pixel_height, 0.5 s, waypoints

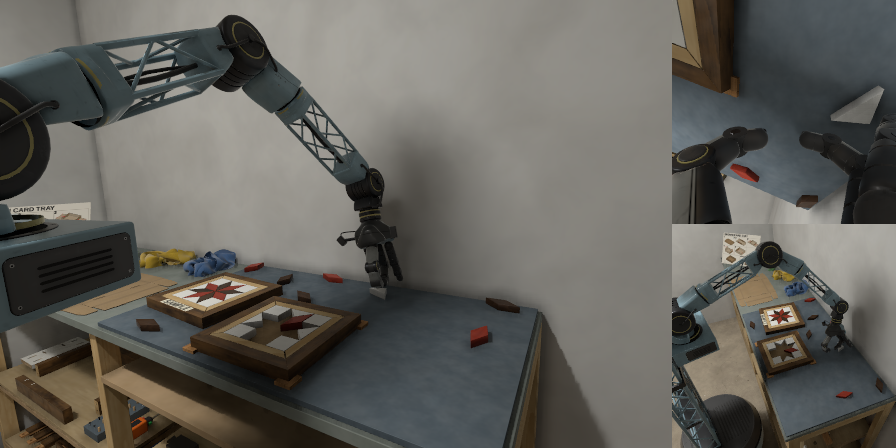R 108 343 970, 11 95 -28, 32 24 92, 37, tips 0 -32 158, 30 123 158, 0 29 160, -30 122 159. Base. Camera 420, -1 17 98, 100 4 0

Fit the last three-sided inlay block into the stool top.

R380277090508423507501t500500500i500501499m500500500r500503497 B500500500
